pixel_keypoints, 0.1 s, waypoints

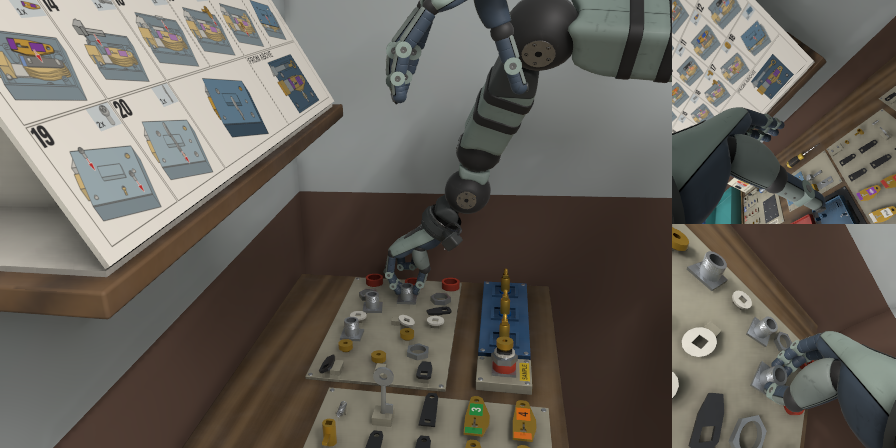R 123 109 1111, 6 94 35, -91 -9 40, 14, tips 13 27 103, 20 55 105, 5 53 104, -8 34 54. L 104 -117 552, 6 94 34, 99 -3 -10, 81, tips 13 10 103, 18 -89 104, 3 -89 105, -11 -90 102. Base. Camera 1320, -6 -94 -34

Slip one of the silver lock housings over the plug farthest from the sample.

R569491500576592502565590496t502519492i498487496m500491496r500500498 L621102499680289500560296500 B501499500
